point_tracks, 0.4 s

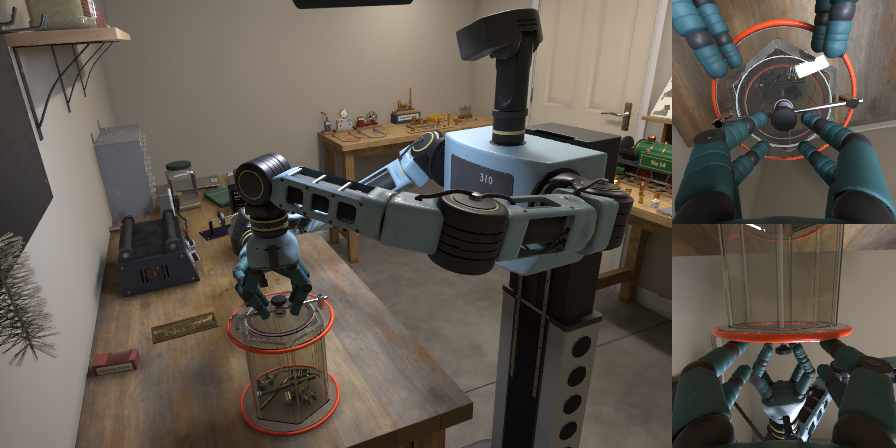R -119 118 886, 33 52 -79, 94 -18 28, 74, tips 18 -45 132, 19 45 131, -19 46 131, -19 -47 131. L -96 135 804, 6 92 38, 98 -11 13, 34, tips 19 25 131, 19 -25 131, -19 -24 130, -19 24 131. Base. Camera 642, -6 -92 -38
0: (257.6, 250.5, 0.980)
1: (245.8, 292.4, 0.873)
2: (295.2, 281.3, 0.899)
3: (0.018, -0.045, 0.132)
4: (0.019, 0.045, 0.131)
5: (-0.019, 0.046, 0.131)
6: (-0.019, -0.047, 0.131)
10: (270.4, 238.1, 0.759)
11: (294.0, 300.9, 0.808)
12: (262.0, 305.2, 0.801)
13: (0.019, 0.025, 0.131)
14: (0.019, -0.025, 0.131)
15: (-0.019, -0.024, 0.130)
16: (-0.019, 0.024, 0.131)
base: (0.000, 0.000, 0.000)

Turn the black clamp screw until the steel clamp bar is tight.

0: (257.5, 253.0, 0.981)
1: (244.4, 295.8, 0.873)
2: (296.1, 284.4, 0.901)
3: (0.019, -0.047, 0.131)
4: (0.019, 0.047, 0.131)
10: (278.6, 235.6, 0.767)
11: (294.2, 292.4, 0.834)
12: (277.1, 307.9, 0.791)
15: (-0.019, -0.025, 0.131)
16: (-0.019, 0.025, 0.131)
